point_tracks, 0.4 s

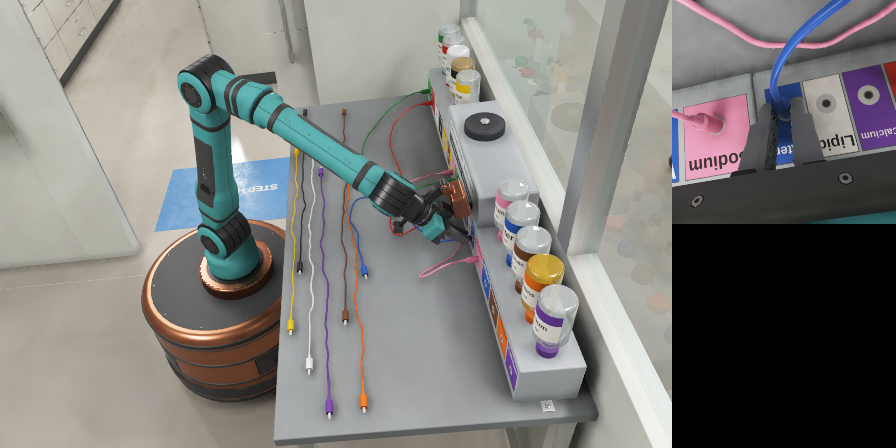R 304 29 1354, 80 43 42, -3 -68 73, 13. Camera 1031, -11 -73 -68
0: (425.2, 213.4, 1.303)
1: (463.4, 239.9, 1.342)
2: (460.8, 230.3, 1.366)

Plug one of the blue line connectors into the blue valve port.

0: (428.2, 213.2, 1.303)
1: (466.1, 237.6, 1.346)
2: (464.4, 231.7, 1.360)
